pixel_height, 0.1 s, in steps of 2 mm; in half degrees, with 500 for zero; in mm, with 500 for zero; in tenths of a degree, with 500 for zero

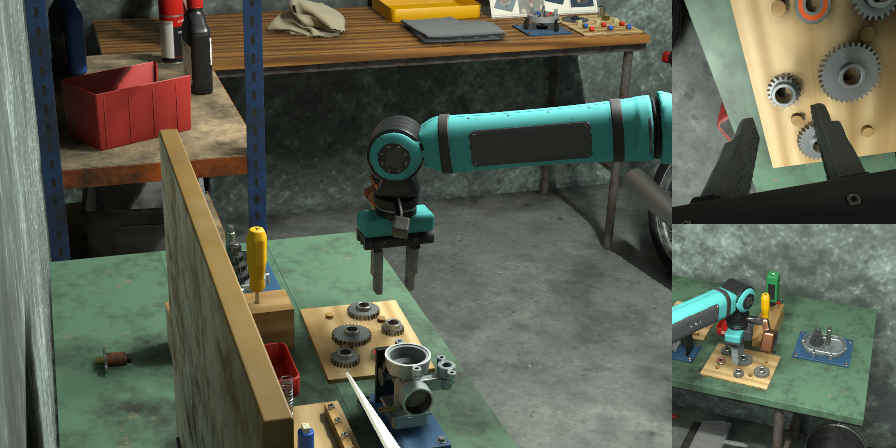R 94 776 1578, 0 100 0, -96 0 -27, 42. Base. Camera 1730, 0 39 92, 100 0 0

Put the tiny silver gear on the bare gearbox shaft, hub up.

R393290470501502501500
